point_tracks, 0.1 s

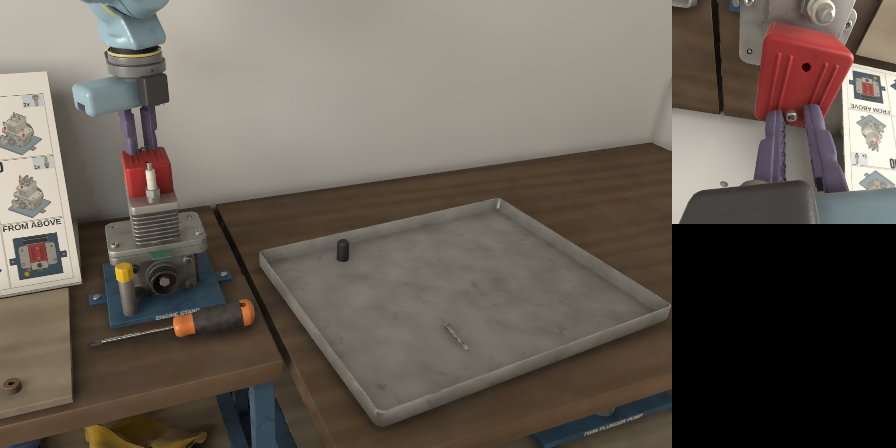R -249 -109 812, -3 88 48, -69 33 -64, 16. Base. Camera 507, 3 -88 -48
0: (133.5, 47.0, 0.755)
1: (157.0, 136.6, 0.824)
2: (132.8, 143.2, 0.801)
base: (0.000, 0.000, 0.000)

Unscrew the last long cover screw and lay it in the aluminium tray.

0: (135.0, 47.5, 0.753)
1: (159.8, 139.3, 0.816)
2: (132.1, 142.0, 0.804)
